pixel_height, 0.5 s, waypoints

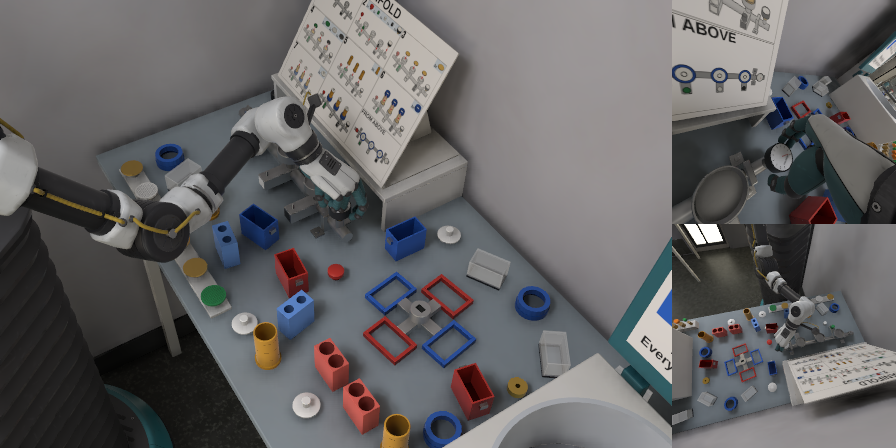R 9 1092 1030, 0 100 0, 92 0 -39, 49, tips 15 15 124, 24 79 126, 7 79 126, -10 42 58, -22 40 52. Base. Camera 1186, 0 74 67, 100 0 0

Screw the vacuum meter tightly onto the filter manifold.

R338206095501378501499t500501500i500500500m500499500r500498508l501498506 B500500500
